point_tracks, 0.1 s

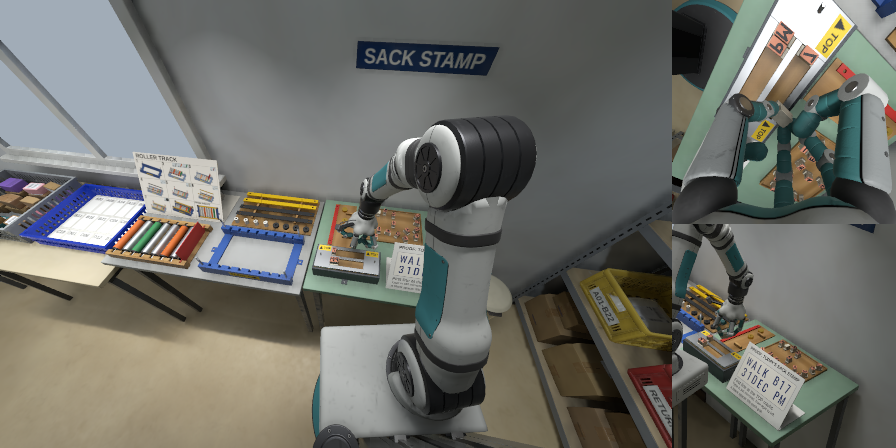R 79 67 854, -14 67 73, 45 -61 65, 16, tips 0 -24 146, 26 -9 109, 7 10 146, -7 10 147, -26 -8 108. Base. Camera 851, 0 -62 -78
0: (363.0, 219.3, 0.766)
1: (353.8, 243.8, 0.842)
2: (357.5, 237.5, 0.865)
3: (0.000, -0.024, 0.146)
4: (0.026, -0.009, 0.109)
5: (0.007, 0.010, 0.146)
6: (-0.007, 0.010, 0.147)
7: (-0.026, -0.008, 0.108)
base: (0.000, 0.000, 0.000)

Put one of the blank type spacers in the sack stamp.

0: (352.3, 228.8, 0.762)
1: (344.3, 252.3, 0.838)
2: (345.3, 248.1, 0.853)
3: (0.000, -0.015, 0.143)
5: (0.003, 0.004, 0.142)
6: (-0.004, 0.004, 0.143)
